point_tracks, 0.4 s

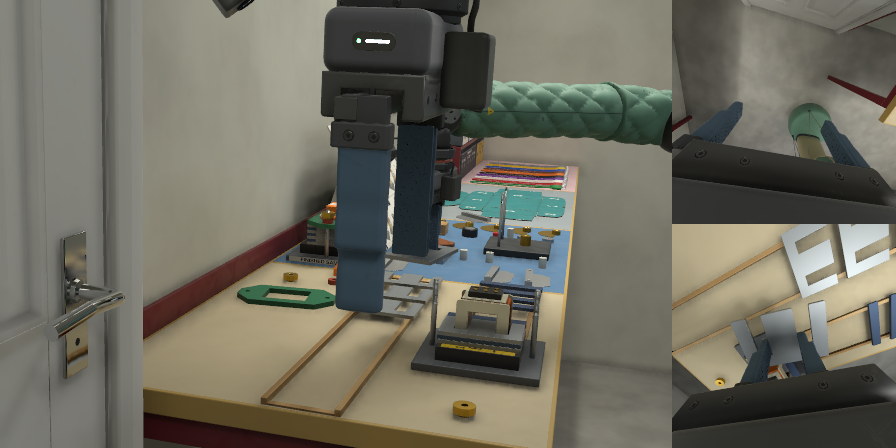R 134 35 1298, -4 98 20, 47 -15 87, 38. L 27 16 443, -4 98 19, 27 -18 95, 110. Base. Camera 422, 4 -98 -19
0: (429.3, 167.1, 1.275)
1: (416.7, 249.6, 1.273)
2: (431.3, 242.9, 1.323)
10: (400.7, 14.7, 0.420)
11: (411.6, 231.1, 0.505)
12: (356.6, 285.6, 0.382)
base: (0.000, 0.000, 0.000)

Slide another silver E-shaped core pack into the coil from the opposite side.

0: (458.1, 160.2, 1.265)
1: (458.0, 243.6, 1.265)
2: (446.7, 236.6, 1.311)
10: (400.6, 15.0, 0.420)
11: (411.6, 231.4, 0.504)
12: (356.7, 285.9, 0.381)
